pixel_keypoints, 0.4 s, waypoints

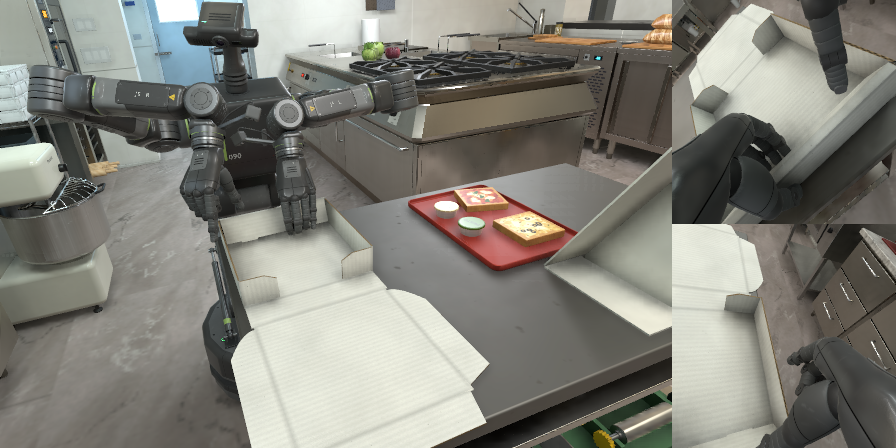R -210 -8 809, 25 84 48, -23 53 -81, 71, tips 15 -12 123, 15 104 124, 6 44 74, -10 40 66, -22 39 60. L -97 -4 916, 3 83 56, -19 -54 82, 32, tips 16 -26 124, 21 -74 125, 4 -72 125, -12 -68 122, -28 -90 109. Base. Camera 1279, -6 -89 -46

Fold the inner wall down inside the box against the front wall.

R366408500400476498381510503t499501500i500502499m500500500r500500500l500500500 L449421509453490495455502510t501487497i500507499m500502499r500502500l500500500 B500500500
